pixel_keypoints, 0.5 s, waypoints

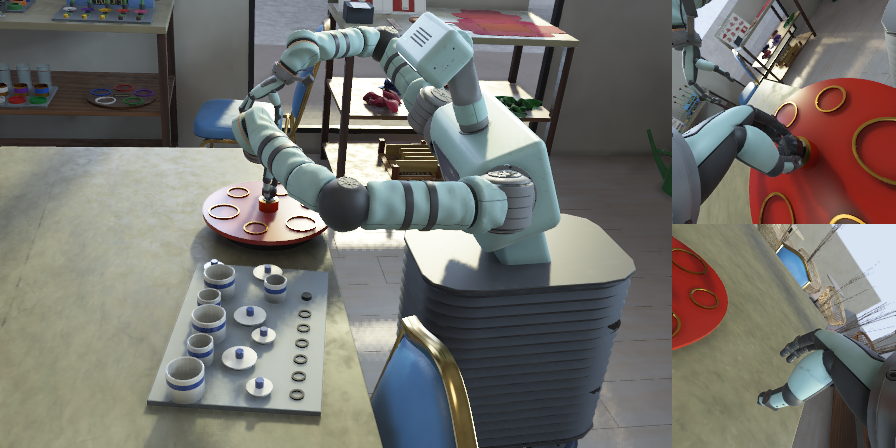R -182 -251 1725, -7 88 48, -97 6 -25, 57, tips 13 4 105, 17 74 105, 3 74 105. L -145 -73 1528, -7 88 47, -12 46 -88, 24, tips 12 -21 104, 18 -58 105, 3 -57 105. Base. Camera 765, 7 -88 -48

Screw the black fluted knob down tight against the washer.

R426275500443346500409347499t500499500i500500500m500500500 L434372501428455500439443501t500502500i500499500m500499500 B500500500
